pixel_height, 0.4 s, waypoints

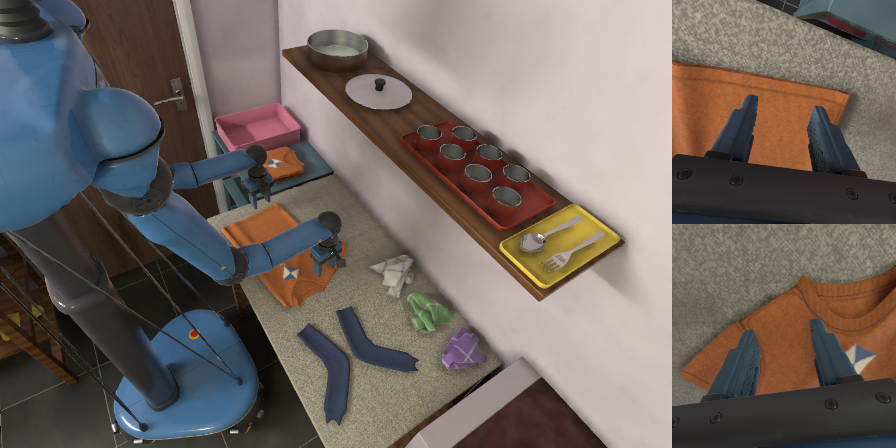R 41 1075 755, -1 100 0, -76 0 -65, 50. L -212 1076 1052, 0 100 0, 76 0 65, 50. Base. Camera 1147, 5 75 66, 100 -7 0

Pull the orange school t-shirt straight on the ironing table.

R325271055500501499500 L262204055500501499500
